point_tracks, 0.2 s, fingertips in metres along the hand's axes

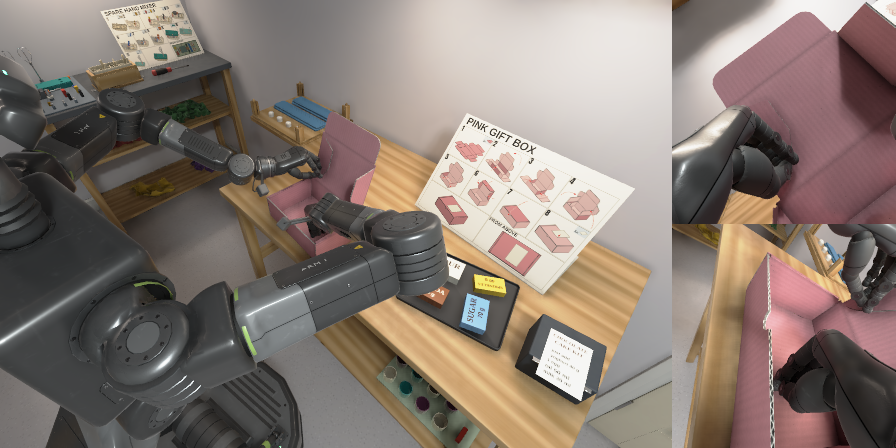R -61 28 941, -1 65 76, -27 -74 62, 0, tips 12 49 121, 21 46 124, 3 49 123, -12 51 122, -27 53 110. L -54 -148 975, 64 31 70, -66 69 30, 0, tips 11 -43 120, 23 -48 125, 3 -49 125, -13 -51 122, -28 -53 109. Base. Camera 1530, 0 -70 -72
0: (311.9, 203.8, 0.850)
1: (314.5, 235.4, 0.935)
2: (312.8, 230.2, 0.948)
3 thumb: (0.012, 0.049, 0.121)
4 index: (0.021, 0.046, 0.124)
5 middle: (0.003, 0.049, 0.123)
6 ring: (-0.012, 0.051, 0.122)
7 little: (-0.027, 0.053, 0.110)
10: (286.4, 154.8, 0.890)
11: (314.5, 175.6, 0.978)
12: (318.8, 170.6, 0.972)
13 thumb: (0.011, -0.043, 0.120)
14 index: (0.023, -0.048, 0.125)
15 middle: (0.003, -0.049, 0.125)
16 ring: (-0.013, -0.051, 0.122)
17 little: (-0.028, -0.053, 0.109)
base: (0.000, 0.000, 0.000)

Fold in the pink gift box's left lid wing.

0: (312.6, 209.0, 0.859)
1: (315.3, 240.5, 0.942)
2: (313.6, 235.3, 0.955)
3 thumb: (0.016, 0.065, 0.113)
4 index: (0.021, 0.038, 0.121)
5 middle: (0.004, 0.045, 0.122)
7 little: (-0.027, 0.054, 0.110)
10: (284.0, 154.4, 0.891)
11: (312.3, 175.6, 0.977)
12: (316.8, 170.6, 0.971)
13 thumb: (0.010, -0.042, 0.121)
14 index: (0.023, -0.050, 0.125)
15 middle: (0.003, -0.050, 0.125)
